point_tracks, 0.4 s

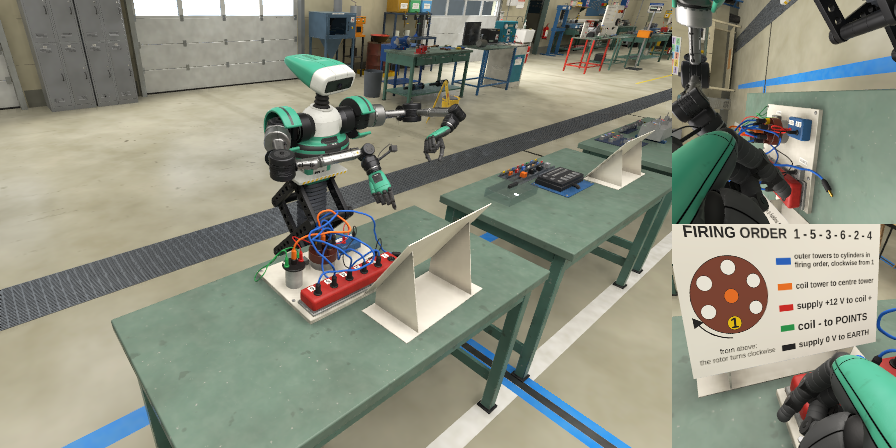R 218 -77 1616, 43 78 46, 6 48 -87, 15, tips 15 26 124, 15 69 125, 6 43 74, -10 40 66, -21 39 59. L 419 -278 1804, 3 100 -10, 99 -2 11, 16, tips 15 -25 124, 15 -69 125, 6 -43 74, -10 -40 66, -21 -39 59. Base. Camera 917, 4 -88 -48
0: (380.0, 176.7, 1.561)
1: (391.4, 200.6, 1.632)
2: (393.0, 204.7, 1.601)
3: (0.015, 0.026, 0.124)
4: (0.015, 0.069, 0.125)
5: (0.006, 0.043, 0.074)
6: (-0.010, 0.040, 0.066)
7: (-0.021, 0.039, 0.059)
10: (432.2, 130.0, 1.816)
11: (437.6, 157.5, 1.806)
12: (429.4, 157.5, 1.803)
13: (0.015, -0.025, 0.124)
14: (0.015, -0.069, 0.125)
15: (0.006, -0.043, 0.074)
16: (-0.010, -0.040, 0.066)
17: (-0.021, -0.039, 0.059)
base: (0.000, 0.000, 0.000)

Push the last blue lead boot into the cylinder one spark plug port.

0: (381.8, 202.7, 1.589)
1: (392.8, 225.2, 1.660)
2: (394.4, 229.7, 1.629)
4: (0.014, 0.069, 0.125)
5: (0.006, 0.044, 0.074)
6: (-0.010, 0.040, 0.065)
10: (432.1, 129.9, 1.816)
11: (437.5, 157.4, 1.806)
12: (429.4, 157.4, 1.802)
14: (0.015, -0.068, 0.125)
15: (0.006, -0.044, 0.074)
17: (-0.021, -0.040, 0.059)
